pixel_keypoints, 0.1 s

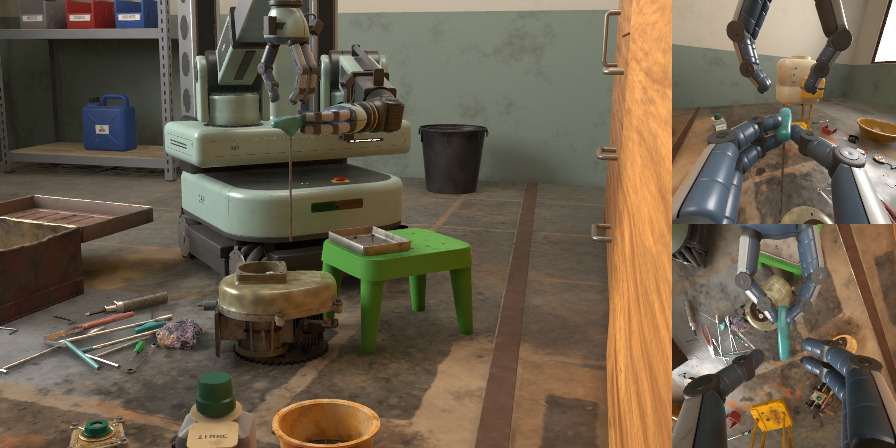R -87 -229 1448, 0 98 21, 74 14 -66, 41, tips 0 -30 145, 12 28 146, -12 29 146. L -59 -183 1489, -67 16 -73, -74 -14 65, 5, tips 0 13 145, 12 -10 145, -12 -8 146. Camera 585, 0 -98 -21

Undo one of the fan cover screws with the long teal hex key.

R449201500439305499461306501t500502500i500498500m500498500 L510342500463347499471348501t500483492i500516491m500515492
